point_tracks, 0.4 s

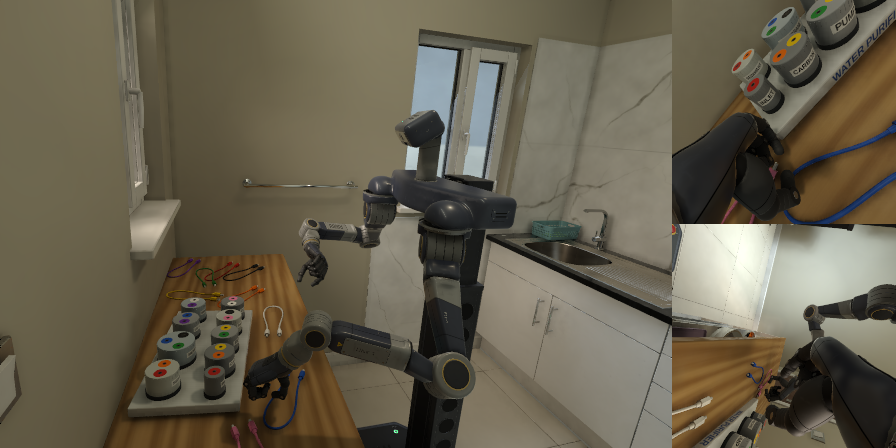R -99 195 1285, -47 68 -56, 86 19 -48, 25, tips 15 19 124, 15 74 125, 6 43 74, -10 40 66, -22 39 60. L -166 416 893, -6 96 26, 99 9 -9, 11, tips 18 -28 106, 18 -65 107, 6 -43 74, -10 -40 66, -22 -39 59. Base. Camera 1504, 6 -96 -26
0: (323.1, 254.3, 1.353)
1: (300.9, 278.2, 1.296)
2: (311.5, 281.6, 1.274)
3: (0.015, 0.019, 0.124)
4: (0.015, 0.074, 0.125)
5: (0.006, 0.043, 0.074)
6: (-0.010, 0.040, 0.066)
7: (-0.022, 0.039, 0.060)
10: (266.1, 353.7, 0.862)
11: (271.8, 398.5, 0.892)
12: (259.1, 396.8, 0.895)
13: (0.018, -0.028, 0.106)
14: (0.018, -0.065, 0.107)
15: (0.006, -0.043, 0.074)
16: (-0.010, -0.040, 0.066)
17: (-0.022, -0.039, 0.059)
base: (0.000, 0.000, 0.000)

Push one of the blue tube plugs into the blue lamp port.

0: (323.1, 254.3, 1.353)
1: (300.8, 278.2, 1.296)
2: (311.6, 281.6, 1.275)
3: (0.015, 0.018, 0.124)
5: (0.007, 0.044, 0.074)
6: (-0.010, 0.040, 0.067)
7: (-0.021, 0.038, 0.059)
10: (266.5, 365.1, 0.877)
11: (272.1, 408.7, 0.907)
12: (259.6, 407.1, 0.909)
13: (0.018, -0.029, 0.106)
14: (0.018, -0.066, 0.107)
17: (-0.021, -0.039, 0.059)
